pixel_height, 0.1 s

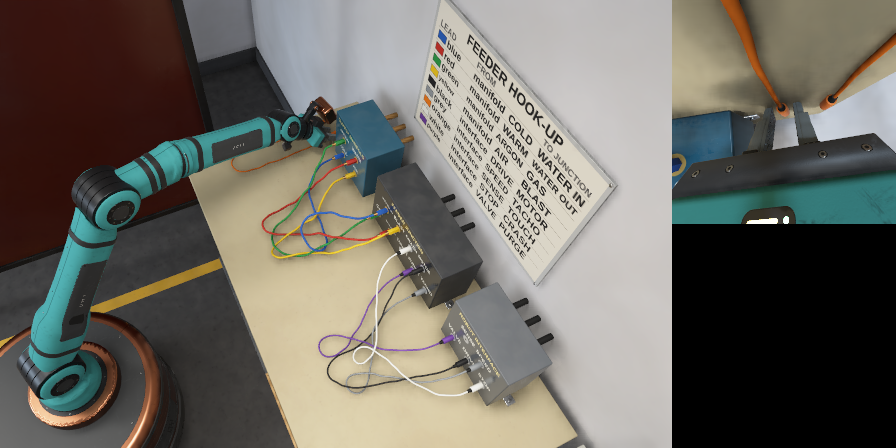R 15 1336 1177, 62 64 45, -59 0 81, 26. Camera 1352, 2 85 53, 100 -3 0

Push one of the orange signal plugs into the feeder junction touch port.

R329133017500500500474
